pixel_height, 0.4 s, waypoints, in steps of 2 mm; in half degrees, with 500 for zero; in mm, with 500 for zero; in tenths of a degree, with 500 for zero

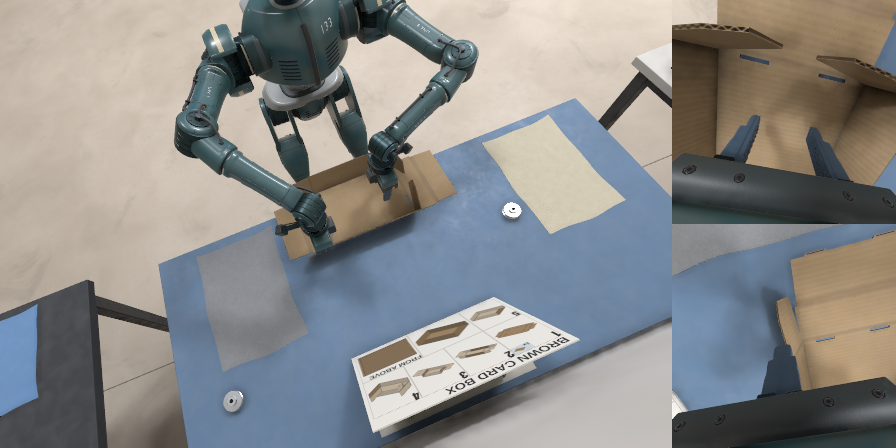R -138 891 354, 0 100 -1, -37 1 93, 0. L 35 947 554, -1 100 0, 36 0 -93, 60. Base. Camera 1776, -10 90 42, 99 11 0

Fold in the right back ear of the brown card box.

R317258431500500500501 L380192400500500500500 B500500500
